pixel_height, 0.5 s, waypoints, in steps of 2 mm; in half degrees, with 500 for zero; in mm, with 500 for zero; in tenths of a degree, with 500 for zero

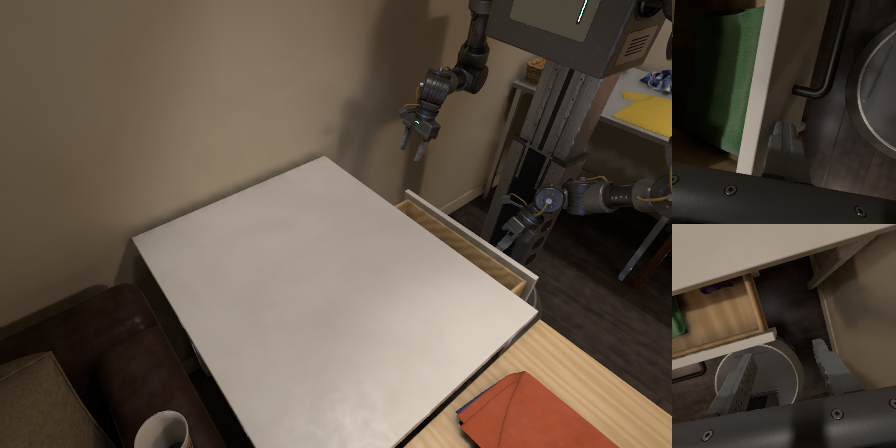R 242 714 1118, -23 97 -7, -57 -7 82, 60. L 484 878 836, -49 86 -14, 70 48 53, 0. Base. Camera 1627, 0 68 74, 100 0 0

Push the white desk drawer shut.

R409151456500500500500 L475265375495499505500 B500500500
